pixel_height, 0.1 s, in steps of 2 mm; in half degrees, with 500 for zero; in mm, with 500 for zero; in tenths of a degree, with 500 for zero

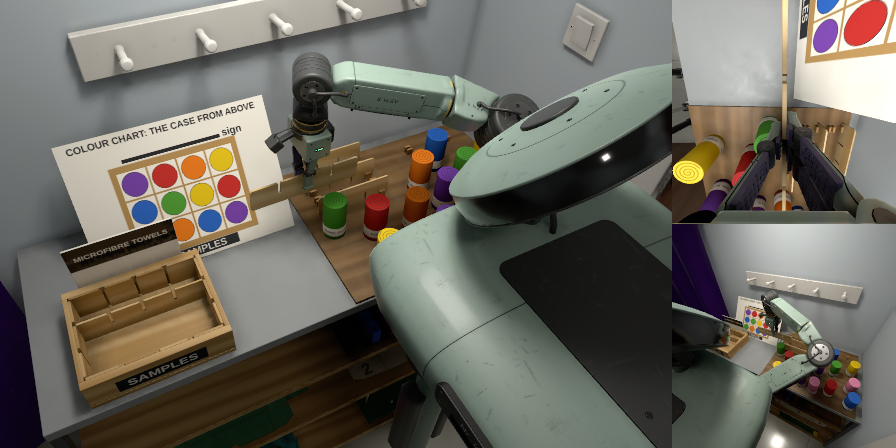R -44 748 826, -6 100 7, -48 -9 87, 3. Base. Camera 1709, 2 73 69, 100 -2 0

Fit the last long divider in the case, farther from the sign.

R281197478498501498497 B500500500
